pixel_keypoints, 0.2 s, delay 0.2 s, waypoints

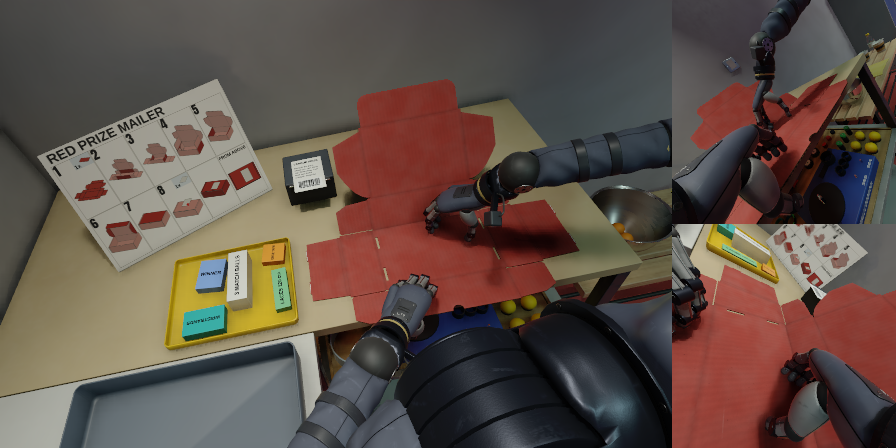R 252 18 908, 13 65 75, -88 -27 38, 61, tips 15 9 124, 22 87 125, 4 83 125, -13 84 122, -28 86 109. L 168 170 799, 31 29 91, -37 91 -16, 63, tips 15 -8 124, 21 -85 125, 4 -85 125, -13 -86 122, -28 -88 109. Base. Camera 739, -13 -65 -75

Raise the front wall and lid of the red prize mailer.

R618462516628524517598512511t501512499i499494500m500497500r501500500l500499500 L572589505575629505587577504t500500500i500501500m500500500r500500500l499500500 B500500500
